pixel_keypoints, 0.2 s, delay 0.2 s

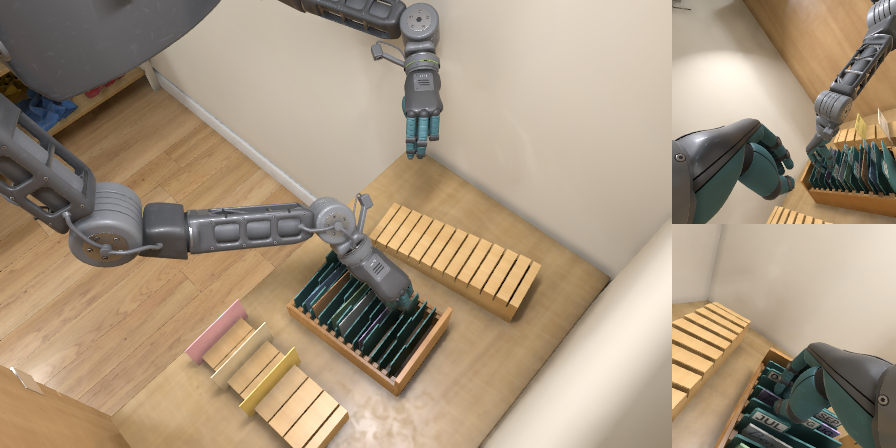R 113 139 1015, 19 53 82, 72 50 -49, 6, tips 14 36 124, 23 58 125, 6 57 125, -10 41 59. L 146 -137 971, 4 88 48, 3 -48 88, 8, tips 15 -35 124, 24 -58 125, 6 -58 125, -10 -40 66. Base. Camera 1063, -7 -51 -86

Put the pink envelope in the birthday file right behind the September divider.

R550559493551597495563610493t501499500i500500500m500501500r500499504 L579291500t500500500i500500500m500500500r500500500 B500500500
